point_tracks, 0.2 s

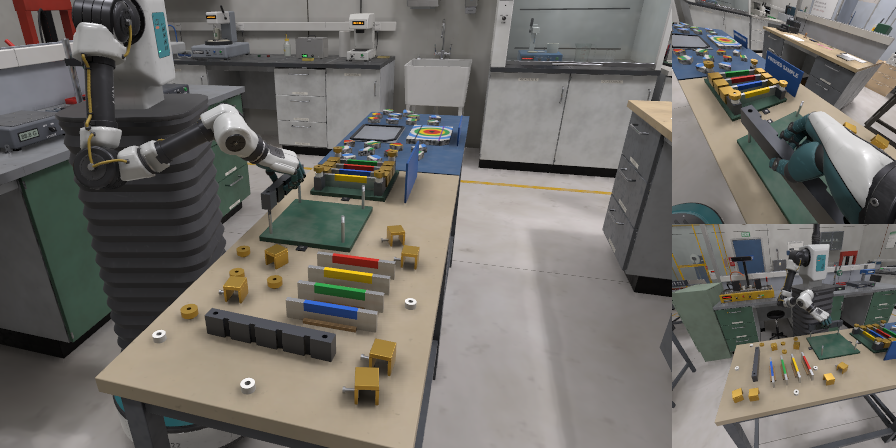R -132 -105 1213, 0 64 76, 96 -21 18, 19, tips 20 32 125, 24 69 128, 4 62 121, -11 52 114, -21 42 101. Base. Camera 1381, -1 -90 -43
0: (279.5, 146.3, 1.121)
1: (276.2, 183.6, 1.209)
2: (291.1, 180.6, 1.217)
3: (0.020, 0.032, 0.125)
4: (0.024, 0.069, 0.128)
5: (0.004, 0.062, 0.121)
6: (-0.011, 0.052, 0.114)
7: (-0.021, 0.042, 0.101)
base: (0.000, 0.000, 0.000)

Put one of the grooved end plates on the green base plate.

0: (279.6, 147.0, 1.122)
1: (279.3, 183.7, 1.211)
2: (288.3, 181.9, 1.215)
3: (0.011, 0.065, 0.111)
4: (0.023, 0.058, 0.125)
5: (0.005, 0.053, 0.117)
6: (-0.011, 0.043, 0.109)
7: (-0.021, 0.038, 0.098)
